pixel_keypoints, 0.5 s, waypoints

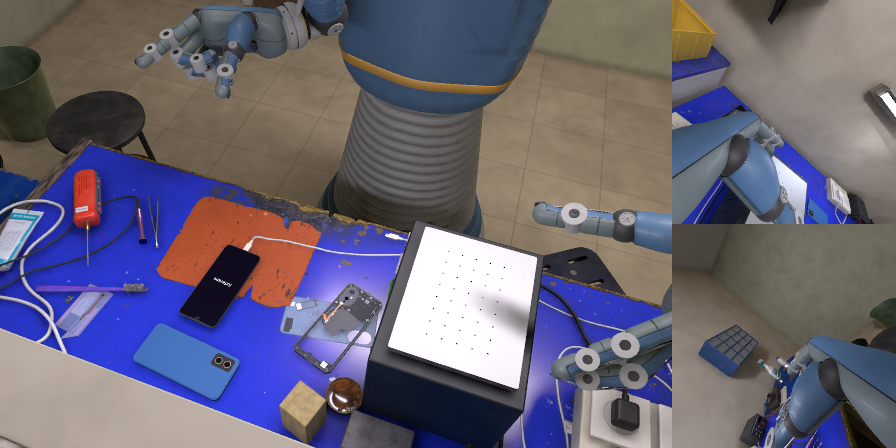R -272 -272 953, -46 77 -44, -89 -37 27, 103, tips 26 -13 197, 26 162 199, 11 70 120, -18 65 107. L 266 76 625, -95 11 30, -2 -96 29, 154, tips 26 17 196, 37 -167 199, 7 -168 200, -22 -169 194. Camera 829, 2 -62 -79

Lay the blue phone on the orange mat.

R380225470374319505329295494t500514501i500472501m500500500r500500500 L838582500
